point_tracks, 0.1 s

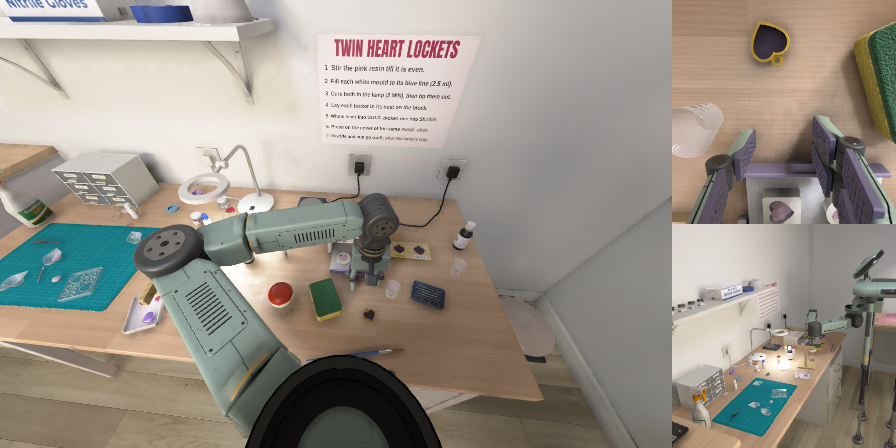R 80 157 616, -1 71 71, -100 -7 6, 52. Base. Head 4 45. Camera 575, 0 -71 -71
0: (369.2, 253.7, 0.531)
1: (377.5, 281.3, 0.614)
2: (351.2, 279.2, 0.618)
base: (0.000, 0.000, 0.000)
head: (0.072, 0.787)

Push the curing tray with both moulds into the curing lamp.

0: (368.9, 247.0, 0.546)
1: (377.1, 274.8, 0.629)
2: (351.5, 272.8, 0.633)
